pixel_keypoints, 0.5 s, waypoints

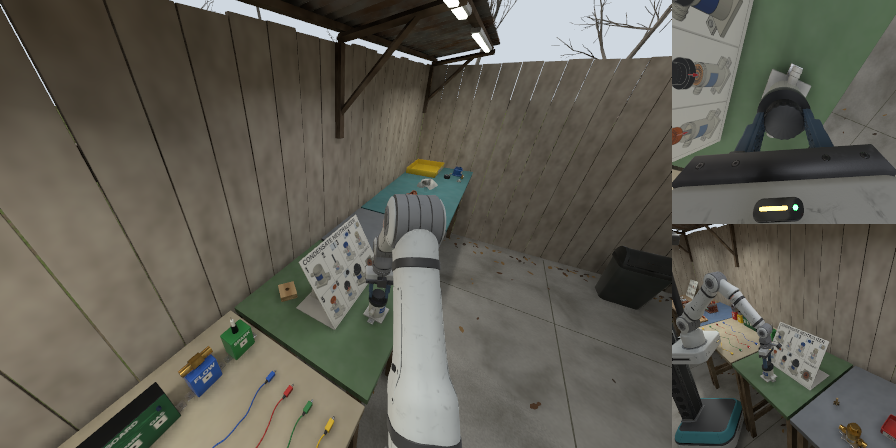R 164 270 902, 0 86 51, 100 4 -7, 49. Base. Camera 795, 0 -86 -51

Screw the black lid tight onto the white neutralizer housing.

R544567500537596521545611477
